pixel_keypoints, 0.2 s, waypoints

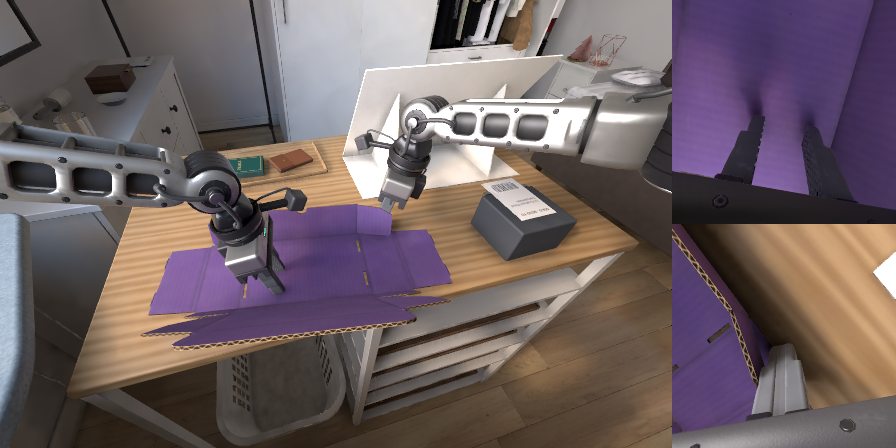R 91 -12 574, -22 72 66, 28 -60 75, 0. L -101 90 488, 24 67 70, 14 69 -71, 34. Base. Head -8 44. Camera 1239, 0 -72 -69

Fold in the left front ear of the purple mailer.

R566430455538510457543502457 L410517525441605517442563523 B500500500 E500500
